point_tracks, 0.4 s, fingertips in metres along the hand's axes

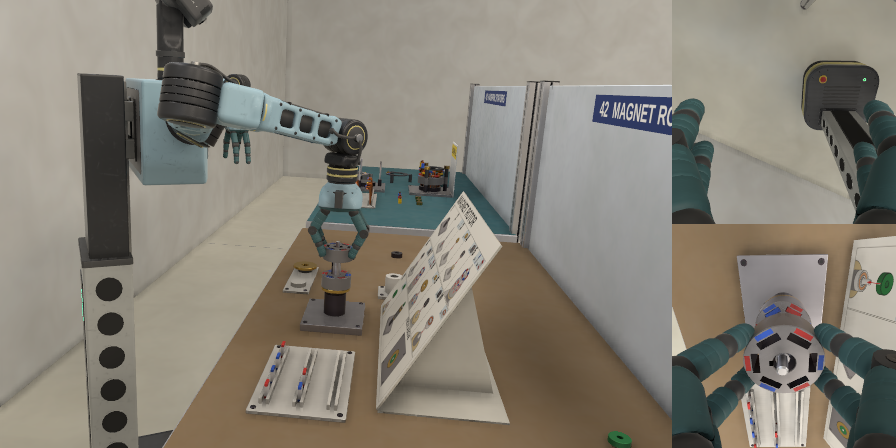R 4 49 1153, -5 97 23, 99 7 -8, 41, tips 19 -28 130, 19 29 131, -19 29 131, -19 -29 131. L -313 -212 1847, -5 97 23, 42 23 -88, 112, tips 19 66 131, 19 -66 131, -19 -66 131, -19 66 131. Base. Camera 1314, 5 -97 -23
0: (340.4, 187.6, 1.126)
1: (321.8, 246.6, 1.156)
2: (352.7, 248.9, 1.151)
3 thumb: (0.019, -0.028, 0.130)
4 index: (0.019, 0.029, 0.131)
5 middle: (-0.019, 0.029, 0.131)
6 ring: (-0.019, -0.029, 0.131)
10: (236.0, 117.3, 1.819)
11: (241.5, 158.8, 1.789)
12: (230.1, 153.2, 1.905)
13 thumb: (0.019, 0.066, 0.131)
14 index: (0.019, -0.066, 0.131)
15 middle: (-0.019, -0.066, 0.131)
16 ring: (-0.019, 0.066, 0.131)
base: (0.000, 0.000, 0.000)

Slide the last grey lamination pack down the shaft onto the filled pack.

0: (339.2, 202.1, 1.133)
1: (324.7, 260.7, 1.162)
2: (347.9, 262.4, 1.159)
3 thumb: (0.019, -0.010, 0.124)
4 index: (0.019, 0.000, 0.120)
5 middle: (-0.019, 0.000, 0.120)
6 ring: (-0.019, 0.001, 0.120)
10: (235.8, 117.3, 1.819)
11: (241.3, 158.7, 1.790)
12: (229.9, 153.2, 1.905)
